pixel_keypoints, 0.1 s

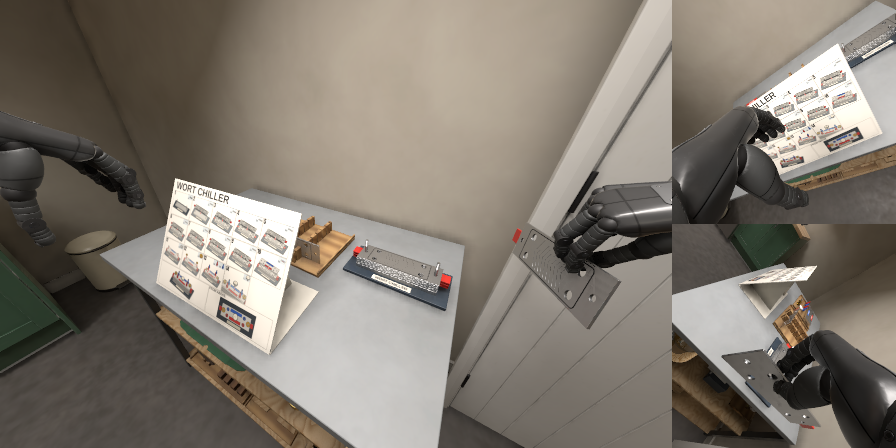R 334 53 308, -3 67 74, -94 -28 22, 0, tips 14 41 124, 24 53 125, 6 53 125, -10 42 56, -22 42 51. L -319 -12 297, 0 85 52, -35 49 -80, 84, tips 15 3 124, 21 -96 125, 4 -97 125, -12 -97 122, -28 -97 106. Base. Head 1 18. Camera 478, 0 -85 -52

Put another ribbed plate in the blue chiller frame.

R847458493751560497734553496t505541475i495479488m499478486r500500500l500500500 L197334494203518488303461501t500500500i500500500m500500500r500500500l500500500 B489480444
